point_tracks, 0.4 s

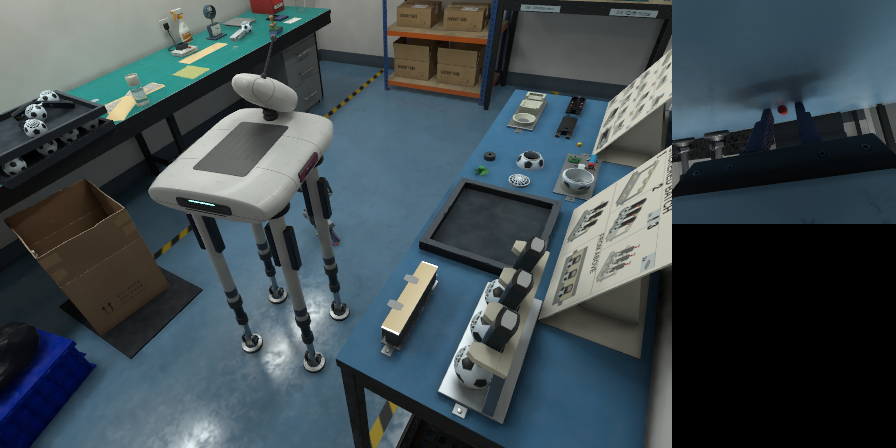R 1 101 2330, 67 74 -6, 65 -55 53, 31. Base. Camera 1631, -10 -74 -66
0: (320.9, 225.1, 2.337)
1: (332.1, 243.4, 2.317)
2: (338.0, 238.3, 2.344)
base: (0.000, 0.000, 0.000)

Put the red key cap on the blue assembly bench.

0: (320.8, 225.4, 2.335)
1: (332.4, 243.4, 2.316)
2: (337.8, 238.5, 2.343)
